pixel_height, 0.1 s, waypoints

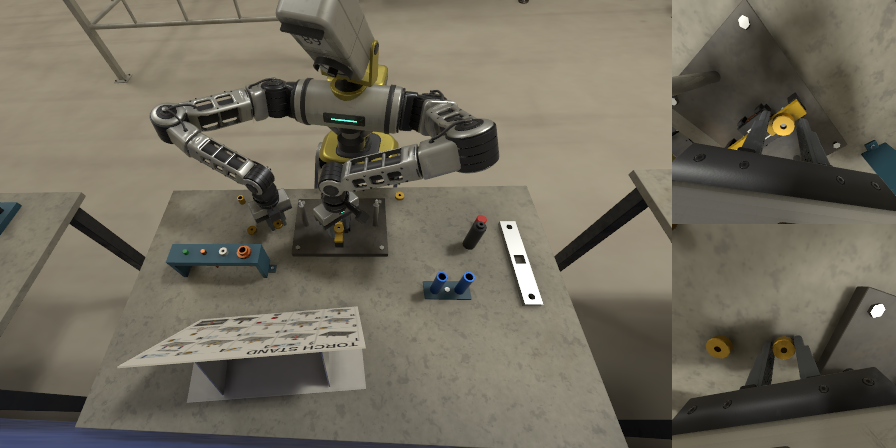R -236 786 516, 0 100 0, 89 0 46, 28. L -42 727 453, 0 100 0, -80 0 -60, 39. Base. Camera 800, -6 84 54, 100 7 0

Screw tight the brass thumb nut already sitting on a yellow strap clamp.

R277223015500501500472 L338227073500488500464 B500500500
